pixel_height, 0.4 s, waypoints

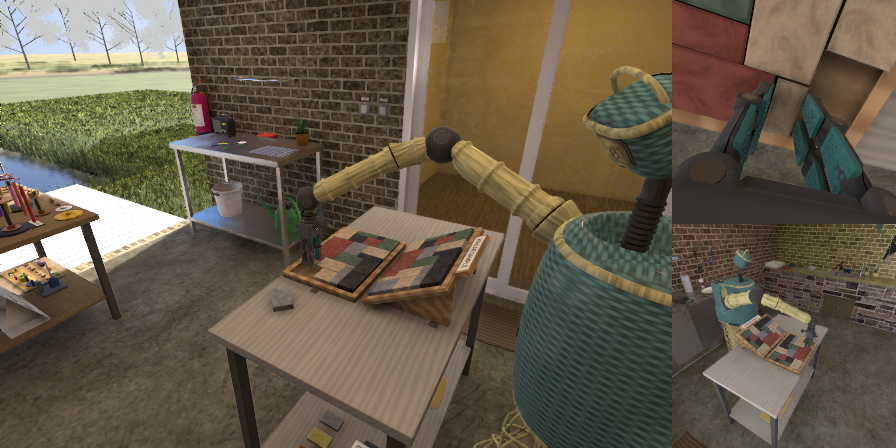R -103 703 1196, 0 100 0, -53 0 -85, 34. Base. Camera 756, -1 43 90, 100 1 0

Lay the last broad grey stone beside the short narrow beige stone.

R307253074500513500545 B500500500
